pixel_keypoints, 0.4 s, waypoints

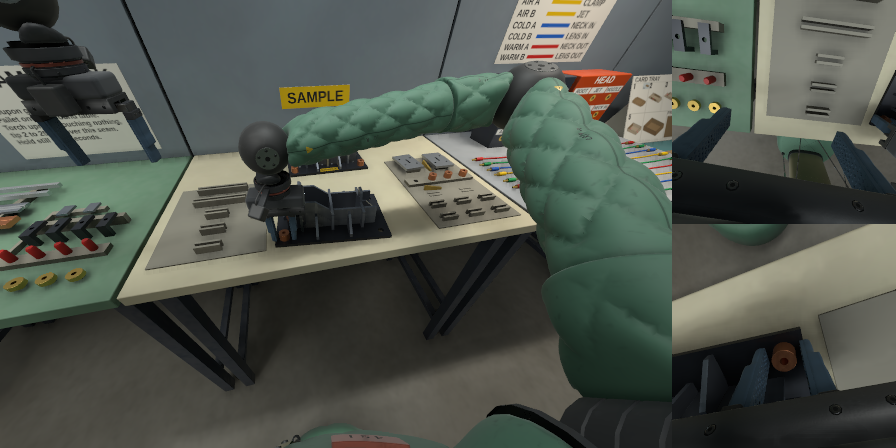R -122 24 528, 0 74 67, -99 8 -9, 35. L -386 -120 394, 0 74 67, 99 -7 8, 110. Camera 389, 0 -74 -67

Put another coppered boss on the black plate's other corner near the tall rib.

R435379361459461384433464383 L226276500
